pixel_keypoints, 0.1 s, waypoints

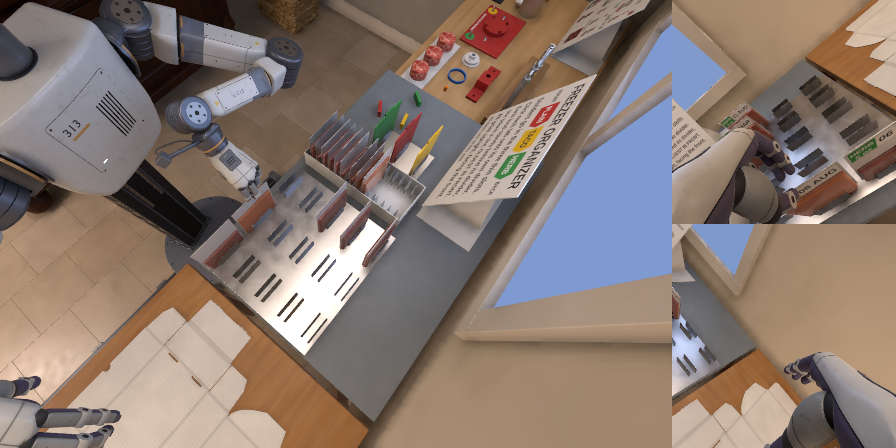R -334 223 385, -1 35 94, 93 35 -12, 96, tips 15 -12 123, 21 106 124, 4 106 125, -13 107 122, -28 104 102. L -234 -83 793, -1 35 94, -77 -60 22, 15, tips 15 -32 124, 23 -62 126, 6 -62 125, -10 -40 66, -21 -39 59. Base. Camera 906, 1 -35 -94

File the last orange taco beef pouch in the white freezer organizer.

L397421520407450516415460519t500498500i500503500m500503500r500500500l501499499 B500500500
